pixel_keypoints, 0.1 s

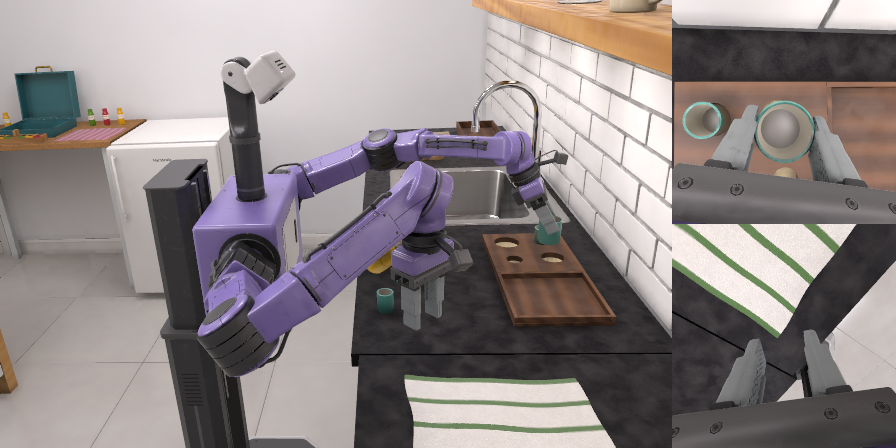R 140 145 959, 5 92 39, -76 29 -59, 40. L 512 -2 1417, 52 83 21, -25 38 -89, 51. Base. Camera 680, -5 -92 -38

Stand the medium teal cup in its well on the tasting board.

R584531501 L693459510717529513715513507 B500500500
